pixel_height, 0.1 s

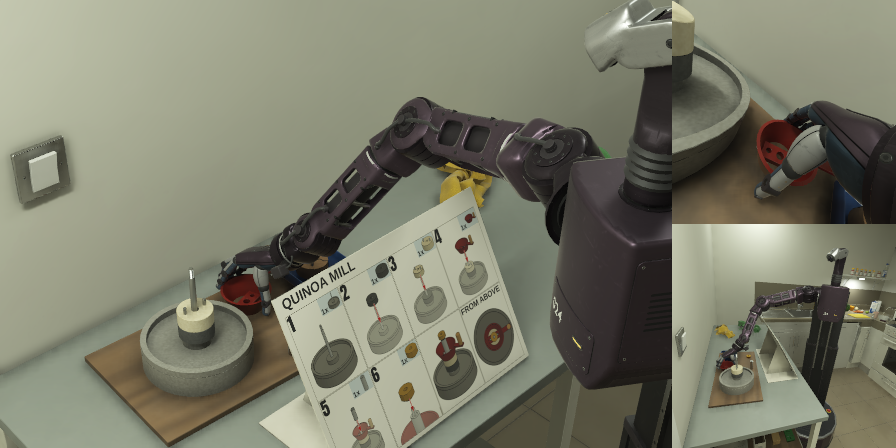R -154 1138 1438, -25 96 -8, -81 -17 57, 81, tips 13 -12 102, 18 86 105, 3 87 105, -11 85 102, -23 81 90. Base. Camera 1175, 0 57 82, 100 -1 0

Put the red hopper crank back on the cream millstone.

R242295036500500500500t500499499i500501500m500493501r500494500l500499501 B500500500
